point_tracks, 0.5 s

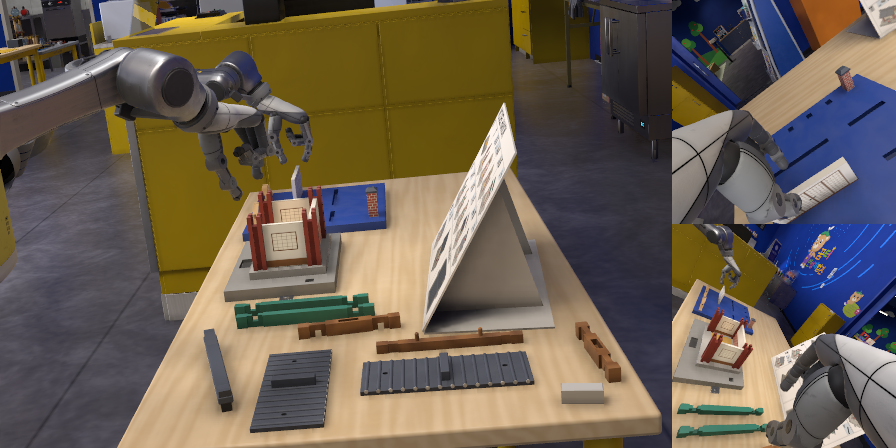R -130 -63 1359, 25 84 48, 50 -53 69, 24, tips 14 23 134, 17 79 135, 7 47 80, -11 44 71. L -96 -154 2159, 11 96 27, -99 9 7, 19, tips 14 -26 134, 16 -76 135, 7 -47 80, -11 -44 72. Base. Camera 536, -11 -96 -27
0: (219.1, 103.6, 1.302)
1: (235.9, 186.8, 1.344)
2: (253.1, 171.4, 1.374)
3: (0.014, 0.023, 0.134)
4: (0.017, 0.079, 0.135)
5: (0.007, 0.047, 0.080)
6: (-0.011, 0.044, 0.071)
10: (286.7, 103.7, 2.127)
11: (284.5, 156.6, 2.161)
12: (301.6, 154.9, 2.158)
13: (0.014, -0.026, 0.134)
14: (0.016, -0.076, 0.135)
15: (0.007, -0.047, 0.080)
16: (-0.011, -0.044, 0.072)
base: (0.000, 0.000, 0.000)

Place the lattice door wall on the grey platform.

0: (219.0, 103.6, 1.302)
1: (235.9, 186.8, 1.344)
2: (253.0, 171.4, 1.374)
3: (0.014, 0.022, 0.134)
4: (0.017, 0.079, 0.136)
6: (-0.011, 0.044, 0.072)
10: (287.9, 114.2, 2.133)
11: (287.8, 166.6, 2.167)
12: (300.9, 165.3, 2.164)
13: (0.015, -0.032, 0.134)
14: (0.016, -0.071, 0.135)
16: (-0.011, -0.044, 0.071)
